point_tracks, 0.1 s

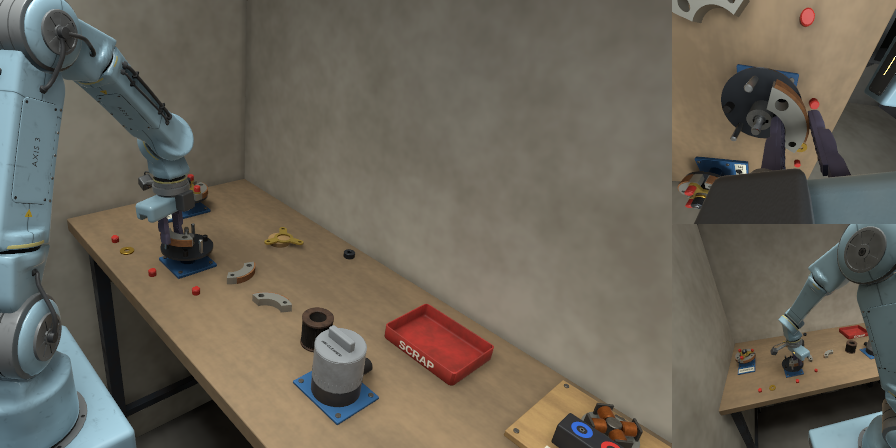R -324 16 1095, -2 91 42, -46 36 -81, 25. Camera 633, 9 -89 -46
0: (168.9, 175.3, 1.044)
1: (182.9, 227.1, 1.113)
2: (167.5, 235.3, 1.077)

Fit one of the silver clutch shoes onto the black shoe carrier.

0: (169.3, 180.9, 1.050)
1: (179.0, 234.4, 1.108)
2: (172.1, 238.2, 1.092)
